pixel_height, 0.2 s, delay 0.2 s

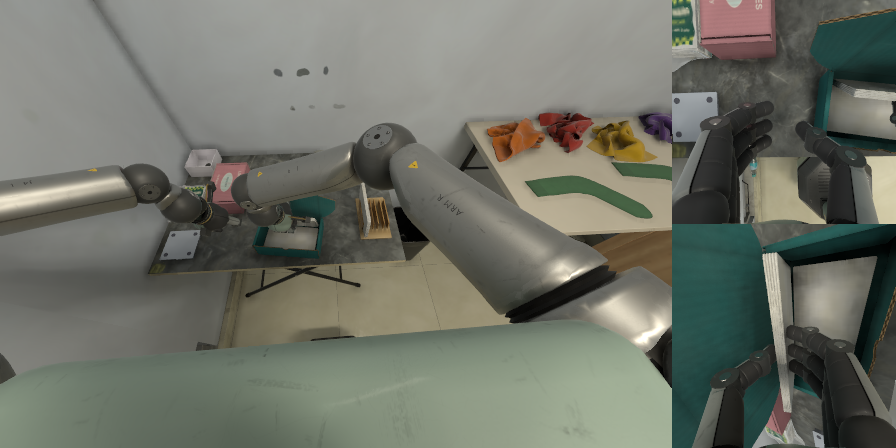R -163 635 434, 4 87 49, -8 50 -86, 7, tips 0 -14 145, 23 11 147, 0 11 147, -23 11 147. L -349 602 393, -6 91 40, 100 8 -4, 26, tips 0 23 145, 23 -20 146, 0 -21 146, -23 -21 147. Camera 754, 0 84 54, 100 0 0

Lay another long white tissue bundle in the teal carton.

R287218112500500500493t500508497i500494498m500495498r500495498 L226222152500500500501t500500500i500500500m500500500r500500500
